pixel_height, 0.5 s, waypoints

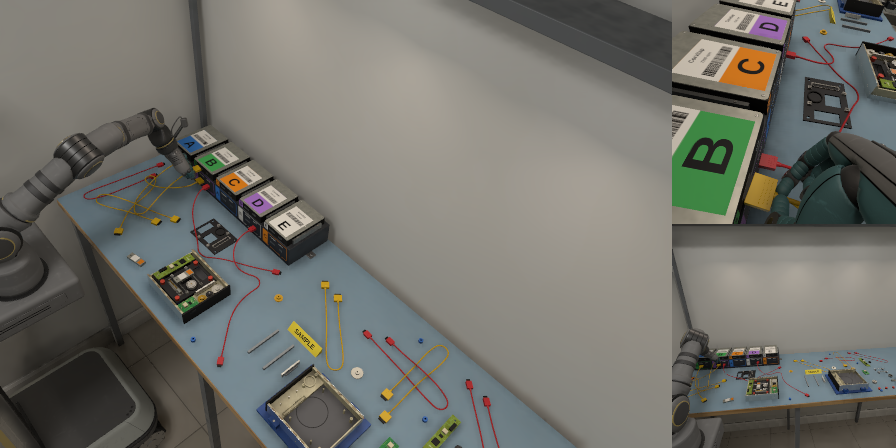R -339 1127 1279, 25 83 50, 42 37 -83, 0, tips 14 32 90, 16 43 92, 6 38 53. Base. Camera 1203, 7 72 70, 99 -10 0

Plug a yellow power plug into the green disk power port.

R195170077500500500501t502512493i502487491m500500501 B500500500
